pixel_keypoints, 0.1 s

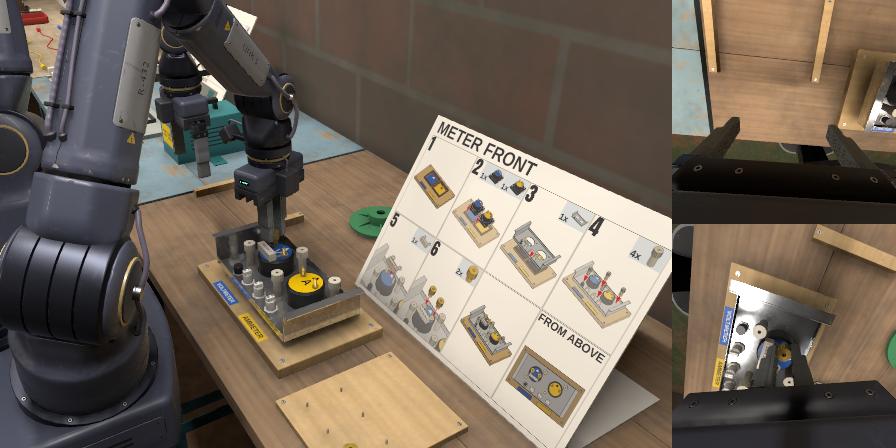R -100 10 1011, 0 87 49, 58 -40 71, 16. L -256 -116 1118, 1 87 49, 53 41 -74, 110. Base. Camera 595, 0 -87 -49

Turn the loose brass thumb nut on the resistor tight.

R433405500431511509443506491 L347302500369420500343383500 B500500500
